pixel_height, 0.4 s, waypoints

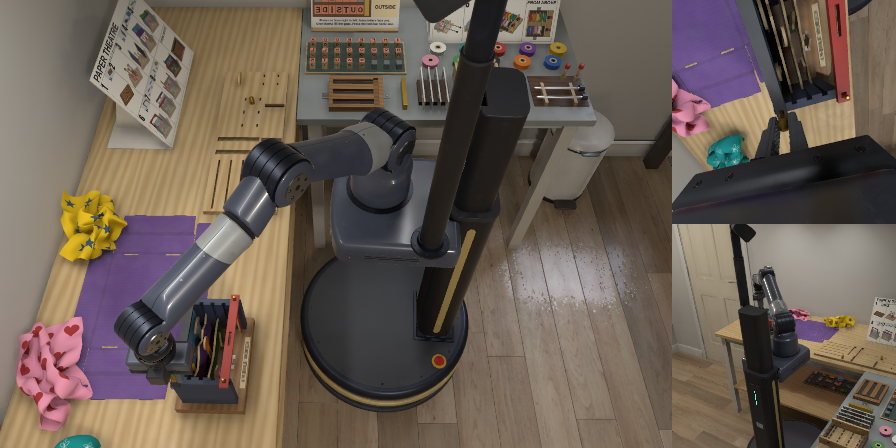R -316 1098 383, -1 100 -1, 100 1 -2, 15. Base. Camera 1293, 0 83 56, 100 0 0

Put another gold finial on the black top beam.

R172375193500500500485 B500500500
